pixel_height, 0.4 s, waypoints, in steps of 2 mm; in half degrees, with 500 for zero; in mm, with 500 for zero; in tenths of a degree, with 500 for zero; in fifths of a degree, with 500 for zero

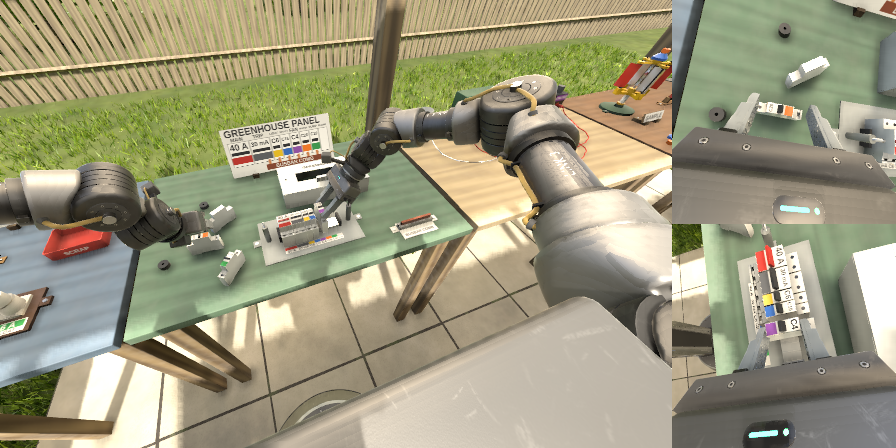R -37 509 508, -59 78 -21, -34 0 94, 44. L -370 489 411, -18 78 60, 96 -1 29, 66. Base. Head -20 49. Camera 1453, 0 75 66, 100 0 0

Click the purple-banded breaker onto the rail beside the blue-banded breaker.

R321207471500499500490 L193227482 B500500500
